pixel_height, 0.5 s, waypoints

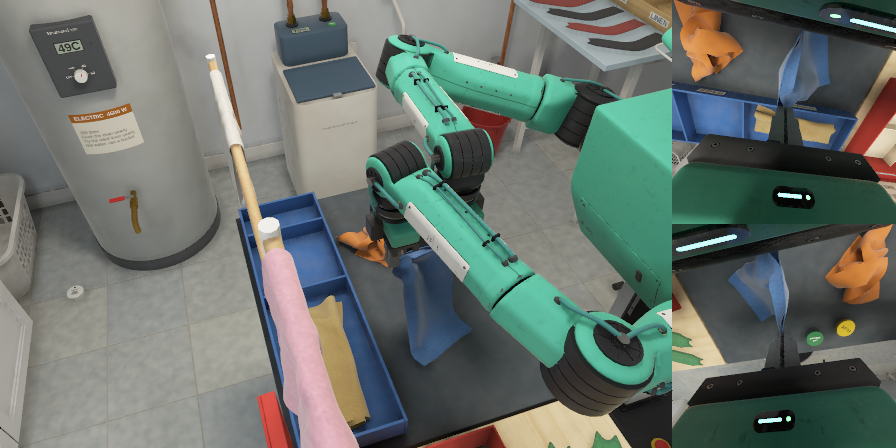R 173 733 658, 0 100 1, -29 -1 96, 3. L 67 732 626, 0 100 1, 29 1 -96, 2. Base. Camera 923, -3 71 70, 100 5 0

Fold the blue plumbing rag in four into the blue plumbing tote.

R445216246509472504497 L394240246509472504498 B500500500
